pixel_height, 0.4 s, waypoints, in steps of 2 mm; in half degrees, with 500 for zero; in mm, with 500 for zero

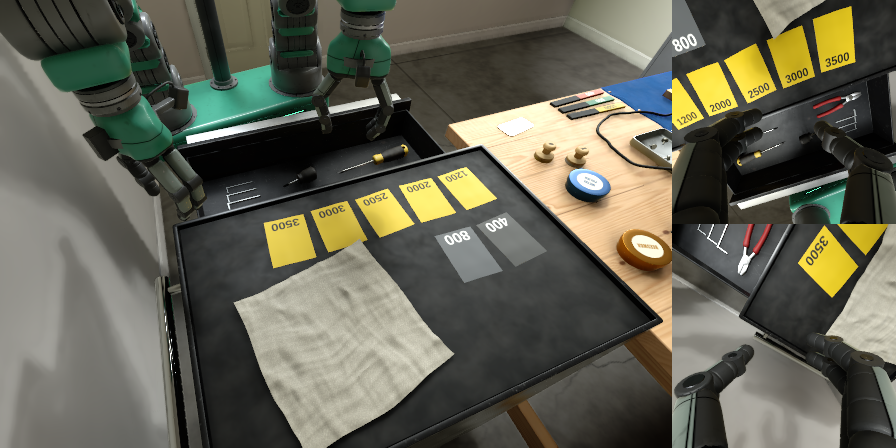R -222 365 342, 8 100 -1, 85 -7 -52, 58, tips 0 -43 146, 12 32 147, -12 32 147. L 35 358 505, -3 100 -7, -100 -3 3, 57, tips 0 42 146, 12 -32 147, -12 -32 147. Camera 1474, 2 77 63, 100 -2 0

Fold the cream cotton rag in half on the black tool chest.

R203221545504543495479t500516498i500489498m500489498 L350159547495519500480t500484498i500510498m500510498
